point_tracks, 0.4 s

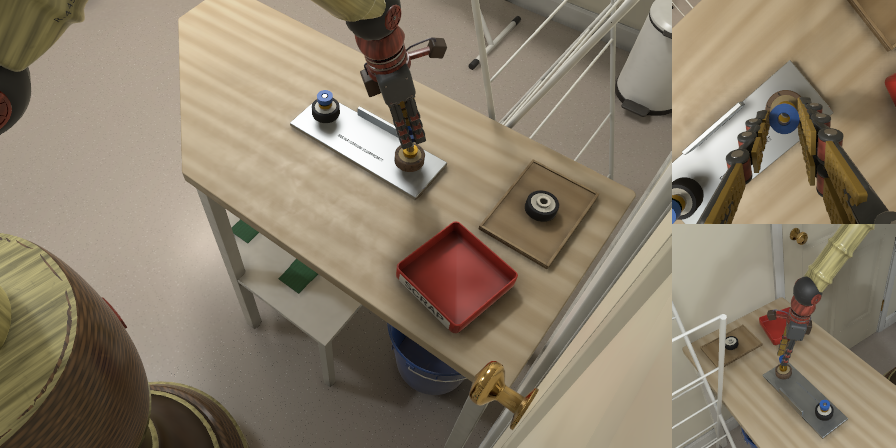R 132 -173 1083, 29 48 83, 22 81 -54, 30. Camera 926, -3 -56 -83
0: (393.8, 83.2, 0.984)
1: (403.5, 117.8, 1.097)
2: (411.5, 137.7, 1.070)

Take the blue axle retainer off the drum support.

0: (352.7, 68.4, 1.007)
1: (367.2, 106.0, 1.117)
2: (372.5, 120.7, 1.096)
